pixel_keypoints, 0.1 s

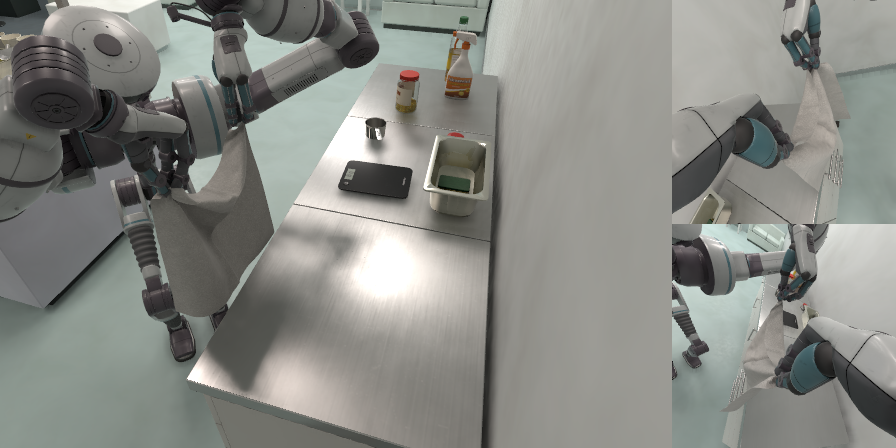R -288 -72 739, 0 75 66, 59 -53 60, 0, tips 20 46 154, 30 60 154, 10 60 154. L -214 -232 920, -1 76 65, -38 -60 70, 0, tips 20 -55 152, 31 -61 155, 3 -60 154. Camera 805, 0 -75 -66

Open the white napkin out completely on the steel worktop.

R316364520331459517340450518t506539482i498476489m497489494 L394271521401348521405355518t506469485i497524488m503512494
